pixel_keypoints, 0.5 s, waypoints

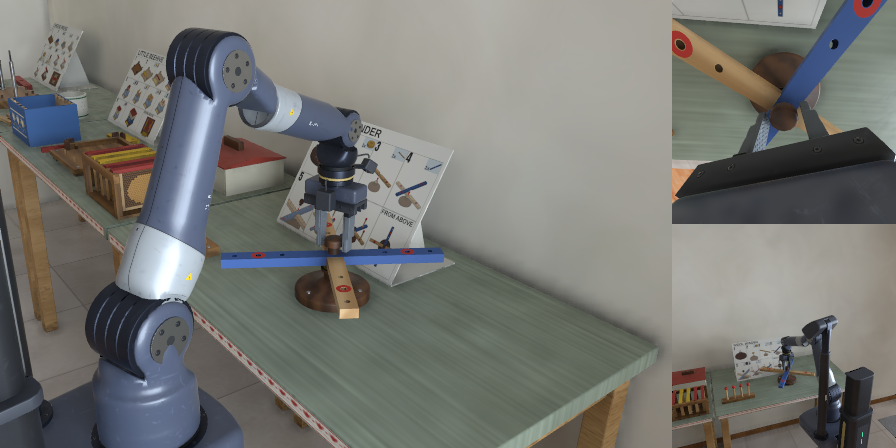R -4 34 1265, -3 93 38, 85 22 -48, 46. Base. Camera 625, 3 -92 -38

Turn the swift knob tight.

R499436500486522493509528507 B500500500
